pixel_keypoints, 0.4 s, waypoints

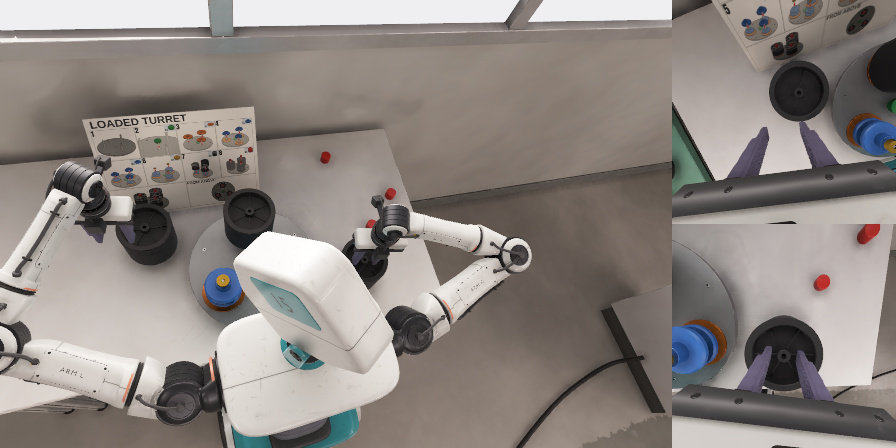R 81 99 1176, -20 41 89, 98 2 22, 45. L -518 30 985, -21 41 89, 97 1 22, 57. Base. Camera 1196, 20 -41 -89

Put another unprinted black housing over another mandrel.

R540527501525551505531551497 B500500500
